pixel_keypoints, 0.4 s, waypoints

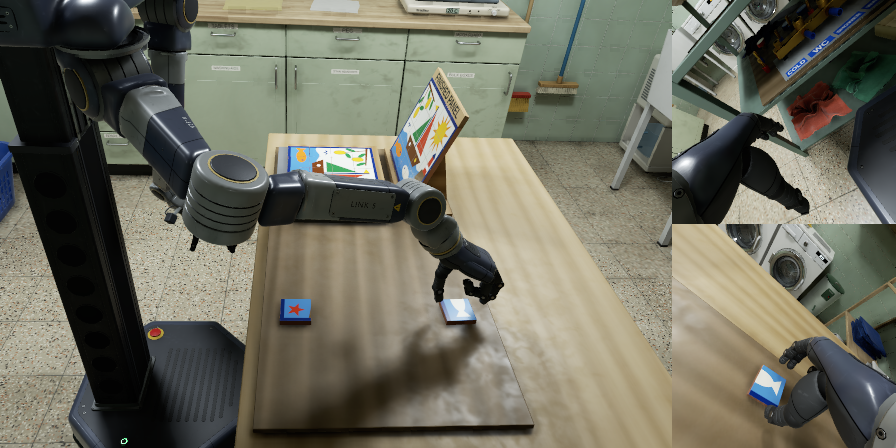R 223 126 970, -5 81 58, 99 -2 12, 64, tips 15 7 124, 24 86 126, 6 86 126, -10 40 66, -22 39 60. L -368 72 1632, -5 81 59, -100 -1 -7, 96, tips 15 12 123, 21 -106 124, 4 -106 125, -13 -107 122, -28 -104 102. Base. Camera 1541, 5 -81 -59

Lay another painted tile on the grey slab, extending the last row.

R635541516600619516642618514t500502500i500498500m500498500l500500500 B500500500
